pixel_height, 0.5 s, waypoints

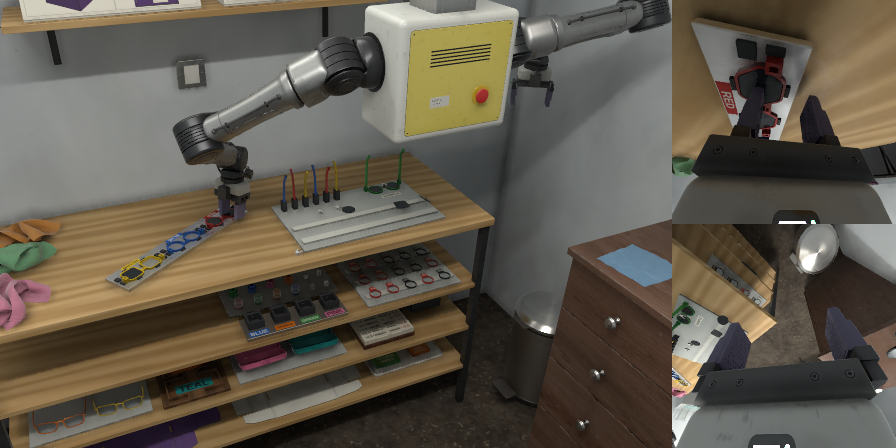R 608 653 1862, 0 100 0, 98 0 -18, 94. L -310 926 1630, -7 99 -11, 84 0 -54, 47. Base. Camera 959, 0 51 86, 100 0 0

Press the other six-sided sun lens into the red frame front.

R529099306 L231214023500500500500 B500500500
